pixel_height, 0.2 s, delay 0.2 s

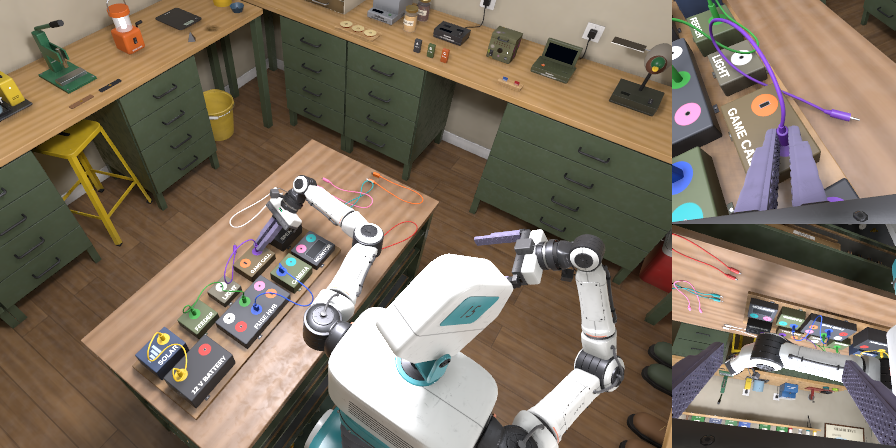R 353 945 658, -72 61 33, -42 0 -91, 128. L -240 1249 929, -60 69 -41, -57 -1 83, 11. Base. Camera 1325, 1 77 63, 100 -1 0

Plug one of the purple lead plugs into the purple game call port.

R472260381500500500500 L259248054501500498489 B500500500
